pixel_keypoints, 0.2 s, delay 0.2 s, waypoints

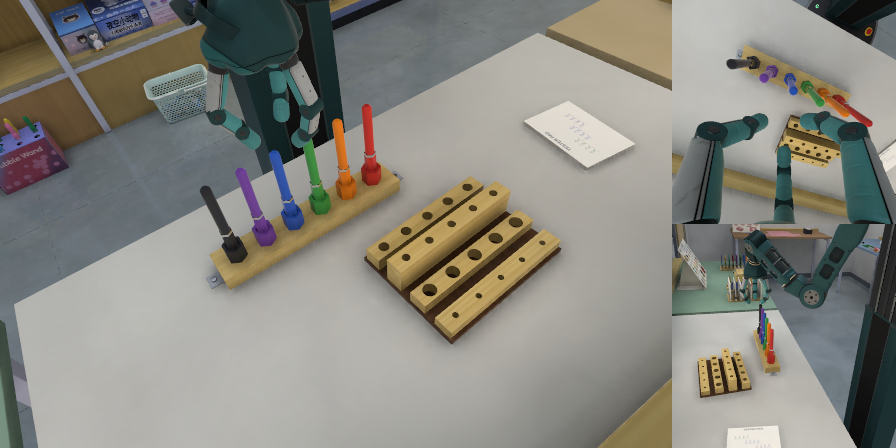R -68 -111 506, 11 64 76, 89 -41 21, 44, tips 0 -30 152, 26 15 153, -26 15 152. Camera 546, -11 -63 -77

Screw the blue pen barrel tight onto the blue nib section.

R442232400437409418495372422t500500500i501501500m499501500
